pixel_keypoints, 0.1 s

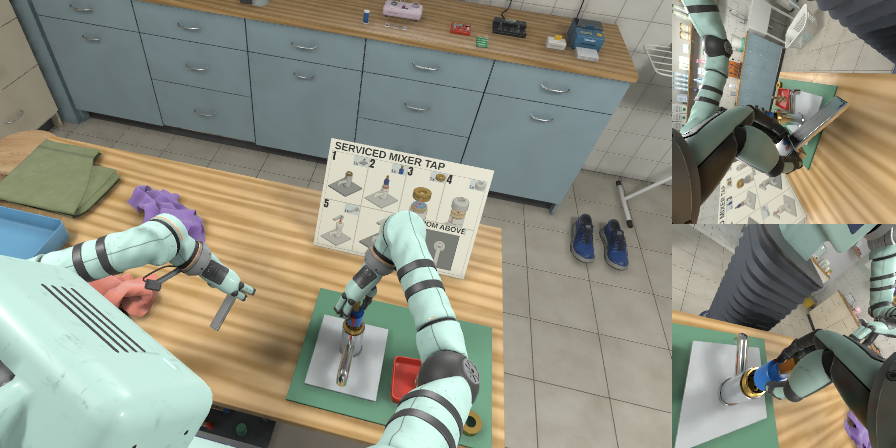R 41 179 960, -6 68 73, -83 38 -42, 28, tips 13 19 104, 18 60 105, 4 59 105. L -199 135 935, 14 35 93, -89 -37 27, 21, tips 12 -20 105, 18 -53 106, 3 -54 105. Base. Camera 1001, 6 -67 -74

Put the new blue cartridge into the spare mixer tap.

R525577502525622498513634505t502519495i499486497m500493498 L379576500396594498407602502t503478493i499515494m500506498 B500500500
